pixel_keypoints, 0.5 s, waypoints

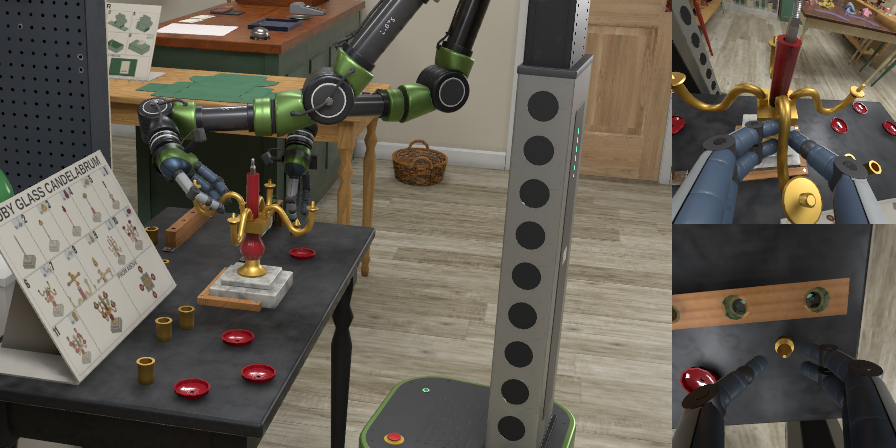R -89 -30 2260, -4 95 32, 21 -30 93, 34, tips 0 -26 146, 12 25 147, -12 25 147. L -223 -39 1901, 71 68 -15, -37 18 -91, 5, tips 0 11 145, 12 -11 146, -12 -11 146. Base. Camera 1491, 3 -95 -32

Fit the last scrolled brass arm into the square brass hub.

R461402500457484501463474499t500500500i500500500m500500500 L339417503379481504384479501t500485493i500512495m500515493 B500500500
